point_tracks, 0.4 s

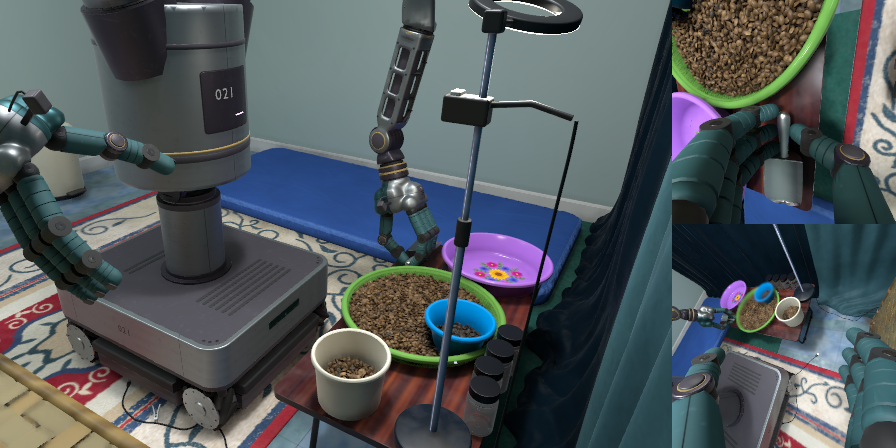R -310 -12 727, 70 54 47, -16 76 -63, 202, tips 0 -119 232, 37 116 235, 0 116 235, -37 116 235. L 220 96 1421, 22 97 12, -82 12 57, 18, tips 0 24 231, 37 -21 235, 0 -22 235, -37 -20 235. Camera 724, 2 -90 -43
0: (48.9, 167.5, 0.670)
1: (156.4, 164.4, 0.797)
2: (92.0, 276.8, 0.657)
3: (0.000, -0.119, 0.232)
4: (0.037, 0.116, 0.235)
5: (0.000, 0.116, 0.235)
6: (-0.037, 0.116, 0.235)
10: (401.9, 215.9, 1.406)
11: (404.5, 256.2, 1.431)
12: (416.3, 255.2, 1.410)
13: (0.000, 0.024, 0.231)
14: (0.037, -0.021, 0.235)
15: (0.000, -0.022, 0.235)
16: (-0.037, -0.020, 0.235)

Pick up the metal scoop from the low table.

0: (48.9, 167.5, 0.670)
1: (156.4, 164.5, 0.797)
2: (91.9, 276.8, 0.657)
10: (401.6, 217.0, 1.407)
11: (407.0, 257.1, 1.427)
12: (413.8, 256.4, 1.414)
13: (0.000, 0.014, 0.227)
14: (0.037, -0.013, 0.232)
15: (0.000, -0.014, 0.232)
16: (-0.037, -0.013, 0.232)
